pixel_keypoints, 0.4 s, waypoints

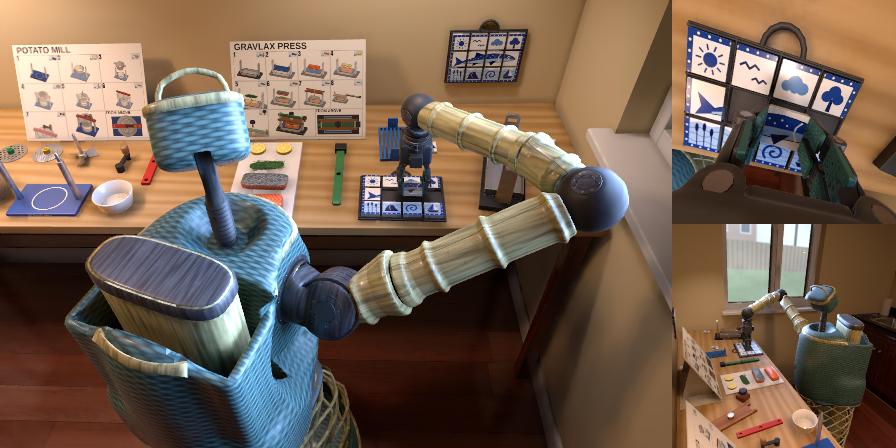R 210 -109 1422, 4 71 71, 100 2 -8, 49. Base. Camera 997, -4 -70 -71

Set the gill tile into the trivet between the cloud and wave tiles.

R578388502565440501586441502 B500500500
